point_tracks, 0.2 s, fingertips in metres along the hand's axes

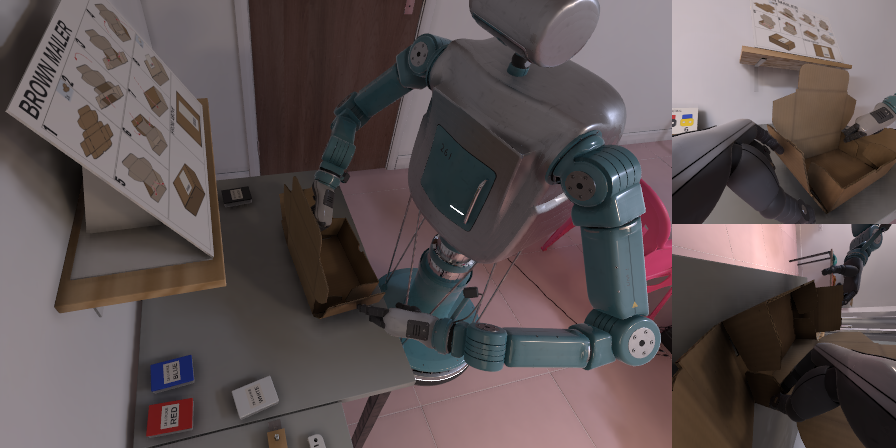R -92 20 1018, -71 57 41, 29 77 -57, 0, tips 16 40 124, 17 52 125, 7 45 63. L 95 175 842, -37 -9 93, 93 6 37, 53, tips 15 0 125, 15 -93 125, 6 -43 74. Base. Camera 822, 9 -67 -73
0: (332.4, 203.0, 0.969)
1: (298.1, 227.8, 1.024)
2: (300.1, 234.0, 1.012)
3 thumb: (0.016, 0.040, 0.124)
4 index: (0.017, 0.052, 0.125)
5 middle: (0.007, 0.045, 0.063)
10: (411.1, 324.9, 0.731)
11: (395.3, 305.7, 0.856)
12: (364.7, 306.3, 0.828)
13 thumb: (0.015, 0.000, 0.125)
14 index: (0.015, -0.093, 0.125)
15 middle: (0.006, -0.043, 0.074)
base: (0.000, 0.000, 0.000)

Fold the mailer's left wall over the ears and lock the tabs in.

0: (332.0, 204.2, 0.972)
1: (298.0, 228.9, 1.027)
2: (299.9, 235.0, 1.016)
3 thumb: (0.025, 0.069, 0.109)
4 index: (0.022, 0.026, 0.111)
10: (405.6, 311.5, 0.748)
11: (389.6, 294.2, 0.872)
12: (360.1, 292.3, 0.843)
